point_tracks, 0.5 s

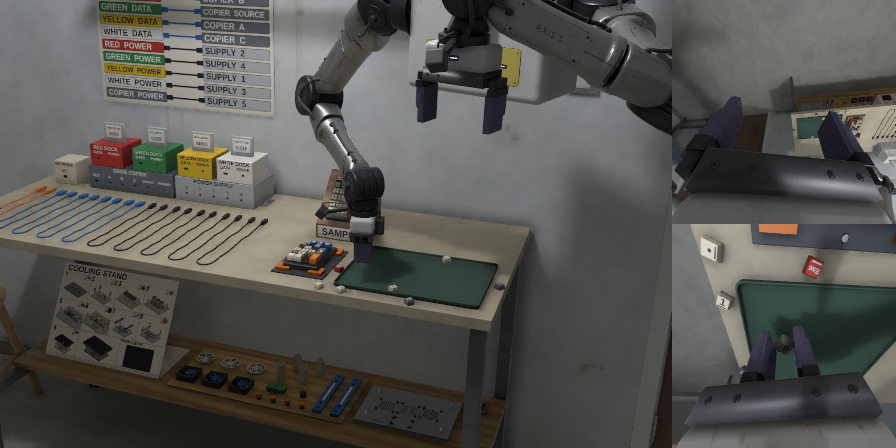R 63 72 1901, -1 94 35, 12 -35 93, 25. L 172 -149 1146, -1 94 35, -79 -23 58, 94. Base. Camera 800, 1 -94 -35
0: (362.8, 205.2, 1.858)
1: (361.1, 257.6, 1.880)
2: (362.8, 250.2, 1.922)
10: (463.7, 29.4, 1.104)
11: (423.5, 110.8, 1.179)
12: (494.6, 123.0, 1.113)
base: (0.000, 0.000, 0.000)

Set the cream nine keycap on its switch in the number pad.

0: (321.8, 193.2, 1.944)
1: (314.2, 241.8, 1.976)
2: (328.5, 238.3, 1.998)
10: (463.6, 29.5, 1.104)
11: (423.5, 110.9, 1.179)
12: (494.6, 123.1, 1.113)
